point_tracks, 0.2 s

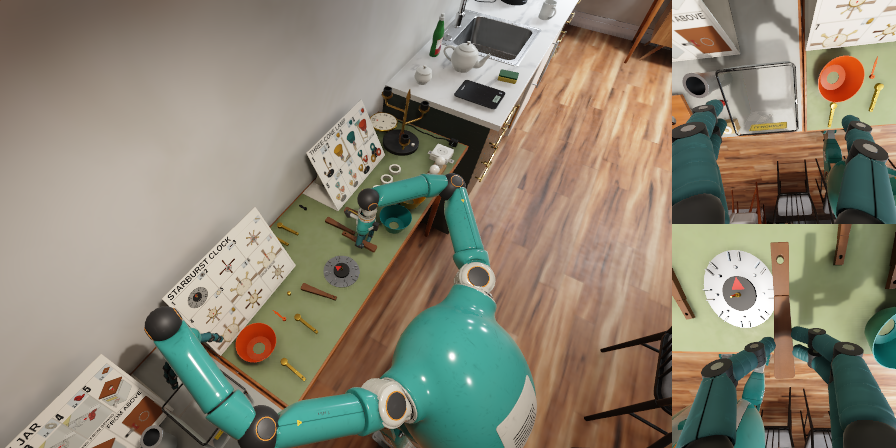R 102 64 1413, -1 61 79, 49 -69 53, 16, tips 0 -18 145, 12 15 147, -12 16 147. L -363 352 997, 0 60 80, 66 -60 45, 126, tips 0 75 145, 12 -74 147, -12 -74 147. Base. Camera 1298, 0 -60 -80
0: (365.0, 220.5, 1.318)
1: (360.6, 244.1, 1.404)
2: (365.0, 237.1, 1.423)
3: (0.000, -0.018, 0.145)
4: (0.012, 0.015, 0.147)
5: (-0.012, 0.016, 0.147)
10: (180.1, 342.1, 0.901)
11: (217.6, 338.0, 1.030)
12: (170.9, 380.7, 0.964)
13: (0.000, 0.075, 0.145)
14: (0.012, -0.074, 0.147)
15: (-0.012, -0.074, 0.147)
base: (0.000, 0.000, 0.000)

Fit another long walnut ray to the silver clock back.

0: (365.1, 220.4, 1.318)
1: (361.5, 242.6, 1.408)
2: (364.2, 238.4, 1.419)
3: (0.000, -0.007, 0.141)
4: (0.012, 0.008, 0.144)
5: (-0.012, 0.006, 0.143)
10: (180.3, 342.0, 0.901)
11: (217.8, 338.0, 1.030)
12: (171.1, 380.5, 0.964)
base: (-0.003, 0.021, -0.006)
